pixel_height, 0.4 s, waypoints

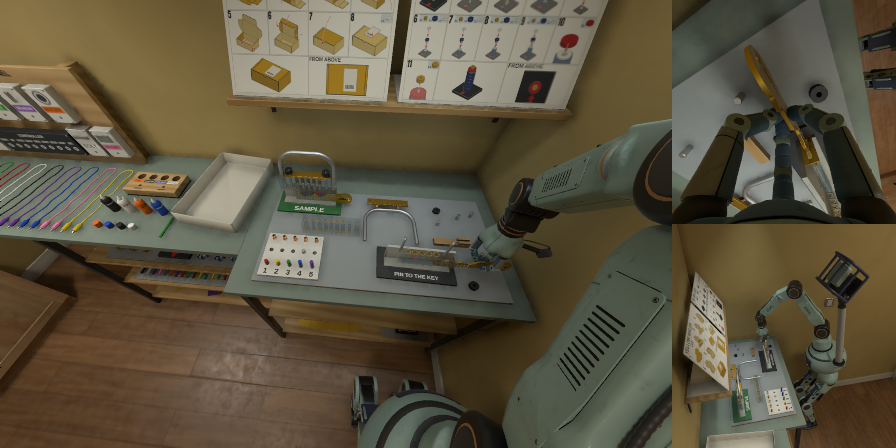R 428 591 306, 4 100 -7, -89 1 -46, 1, tips 0 -8 146, 10 6 146, -6 2 145. Base. Camera 665, 0 80 60, 100 0 0

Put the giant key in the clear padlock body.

R471261066501500508499t500506497i492494495m508497495 B500500500
